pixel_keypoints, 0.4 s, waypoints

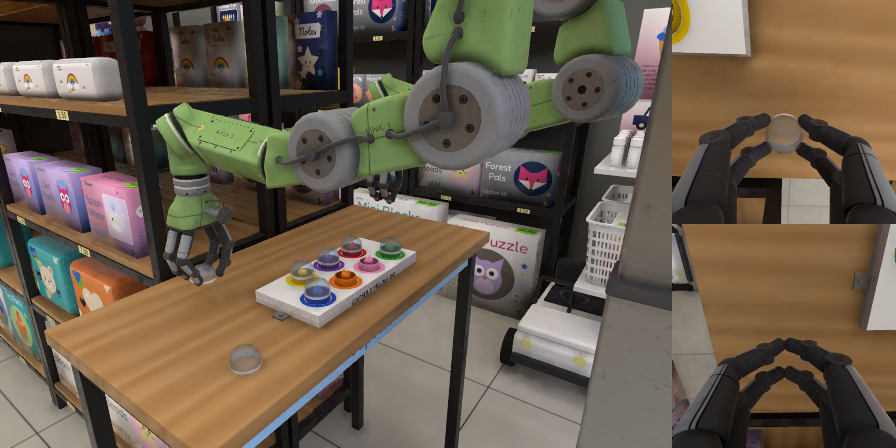R 125 -70 1146, 2 94 33, -61 27 -74, 0, tips 18 -5 146, 18 8 146, -18 7 146, -18 -6 146. L -244 86 821, 1 94 33, -61 27 -74, 29, tips 19 23 147, 18 -23 147, -18 -22 146, -18 22 146. Base. Camera 403, -2 -94 -33

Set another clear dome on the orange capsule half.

R548388500t500502499i500496498m500497499r500504499 L401446491399547498414538485t500495499i500507498m500504499r500494499 B500500500
